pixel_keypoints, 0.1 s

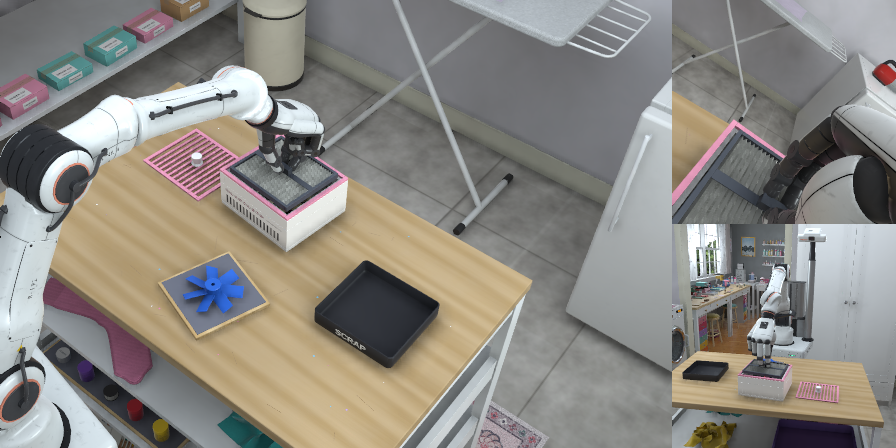R -105 -126 1775, -5 70 72, 69 -50 53, 7, tips 22 51 176, 34 79 179, 9 79 177, -14 58 85, -30 58 77. Base. Camera 1318, 6 -70 -71

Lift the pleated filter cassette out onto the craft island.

R448323481444398483451391481t502518494i497489496m500493497r500501496l500501497
